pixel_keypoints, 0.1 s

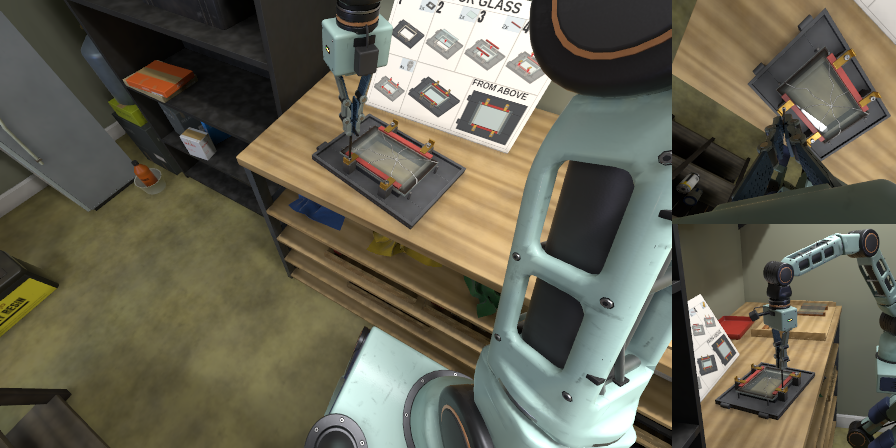R 32 -206 564, 0 53 85, 94 -30 19, 4. Base. Head 30 58. Camera 1393, 0 -53 -85

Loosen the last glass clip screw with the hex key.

R517261501511353498517347502 B500500500
